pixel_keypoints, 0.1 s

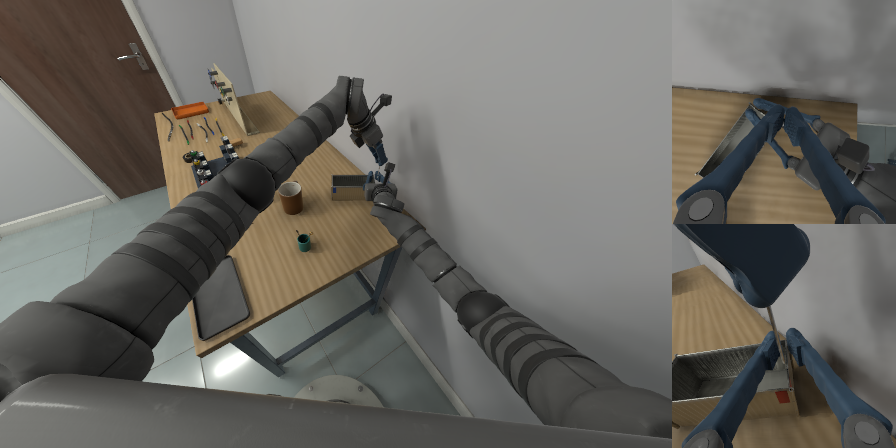R 144 -182 850, -1 -56 83, 100 0 1, 8. L 149 -213 741, 47 37 80, 46 67 -58, 1. Camera 604, 0 -66 -76

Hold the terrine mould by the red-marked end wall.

R542449504531428504542428504 L530379533544415533542412525
